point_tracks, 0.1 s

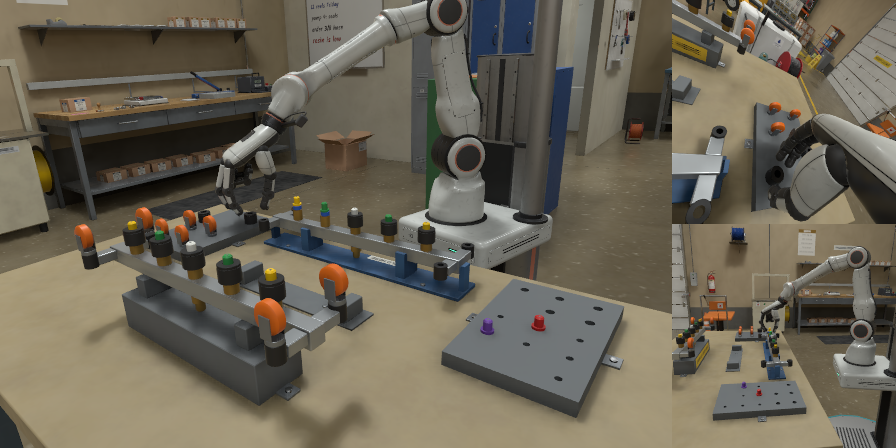R -210 -48 1165, 5 94 33, -94 16 -32, 43, tips 21 34 176, 33 99 178, 9 99 178, -14 57 94, -30 55 84. Base. Camera 402, -5 -94 -33
0: (244.5, 155.5, 1.125)
1: (262.6, 201.8, 1.175)
2: (237.1, 205.6, 1.155)
3: (0.021, 0.034, 0.176)
4: (0.033, 0.099, 0.178)
5: (0.009, 0.099, 0.178)
6: (-0.014, 0.057, 0.094)
7: (-0.030, 0.055, 0.084)
base: (0.000, 0.000, 0.000)

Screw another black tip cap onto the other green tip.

0: (244.6, 161.6, 1.129)
1: (262.7, 207.5, 1.179)
2: (237.3, 211.3, 1.159)
3: (0.020, 0.034, 0.176)
